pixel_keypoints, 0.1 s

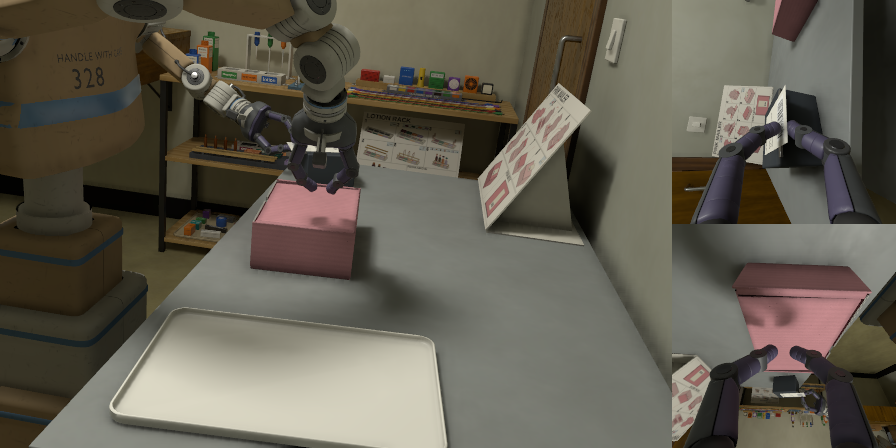R -22 -61 1064, -4 65 76, -99 -12 4, 13, tips 0 -15 146, 0 14 146. L -103 -182 1553, 73 50 -46, -45 86 22, 4, tips 0 9 146, 0 -11 147. Base. Camera 1212, 10 -94 -33

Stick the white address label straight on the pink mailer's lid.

R487352500497442500473438500t500500500i500501500 L418344500452383500455373501t500496500i500505500 B500500500
